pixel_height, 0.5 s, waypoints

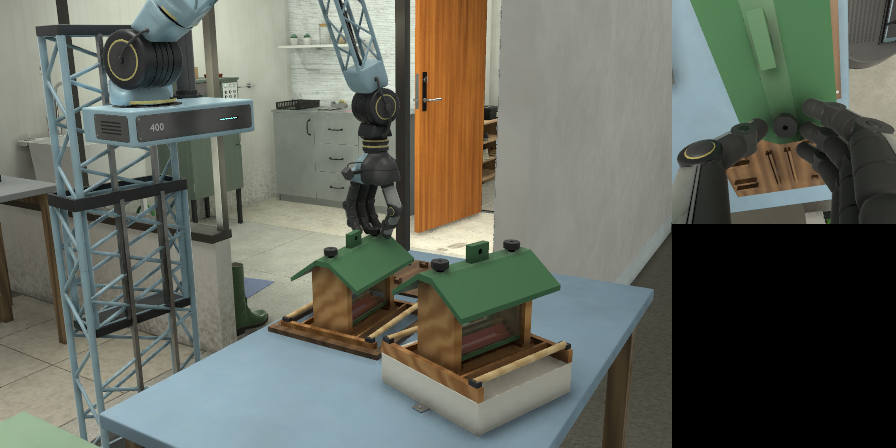R 84 408 1541, 0 100 0, -65 0 76, 39, tips 0 -32 176, 30 30 178, 0 30 178, -30 28 177. Base. Camera 609, -1 25 97, 100 3 0

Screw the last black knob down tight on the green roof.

R374226200500499501499t500499500i500500500m500499500r500501501 B500500500
